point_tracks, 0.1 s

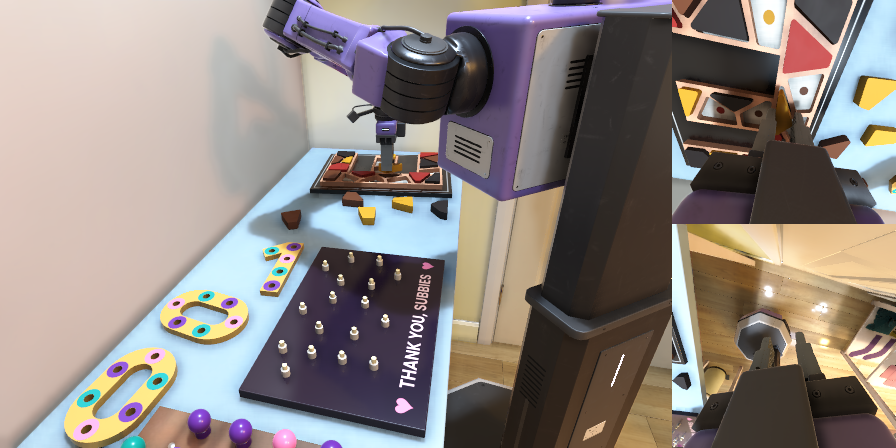R 575 -272 1098, 6 87 49, 99 -13 11, 33. L 137 -160 1115, 6 87 49, -20 49 -85, 24. Base. Camera 473, -6 -87 -49
0: (564.1, 71.4, 1.039)
1: (545.2, 120.4, 1.095)
2: (563.8, 118.3, 1.101)
10: (386.4, 118.0, 1.057)
11: (385.6, 165.9, 1.096)
12: (387.1, 159.8, 1.134)
base: (0.000, 0.000, 0.000)

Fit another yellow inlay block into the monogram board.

0: (564.3, 71.4, 1.039)
1: (545.3, 120.4, 1.095)
2: (564.0, 118.3, 1.101)
10: (386.4, 118.9, 1.058)
11: (386.0, 165.0, 1.107)
12: (386.7, 162.1, 1.125)
